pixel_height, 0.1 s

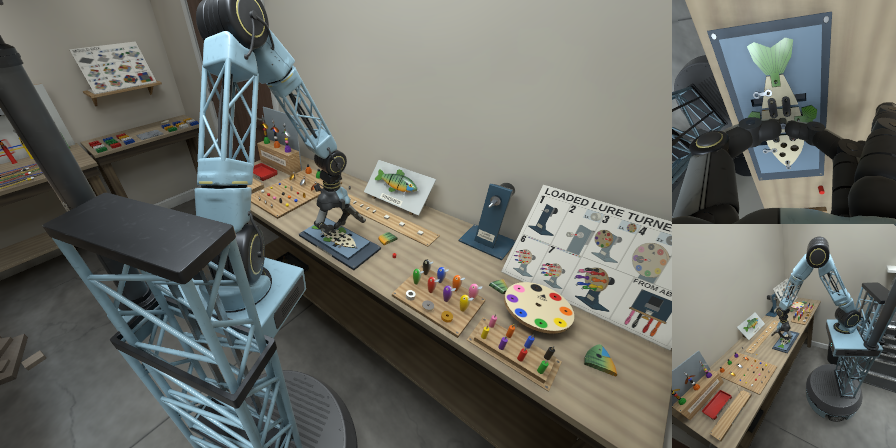R -38 720 960, 0 100 0, 81 0 58, 4, tips 0 -15 158, 30 120 162, 0 11 160, -30 115 165. Base. Camera 773, -3 59 81, 100 4 0

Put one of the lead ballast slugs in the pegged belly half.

R333229049500500500496t500501500i500500500m500498499r500504496 B500500500
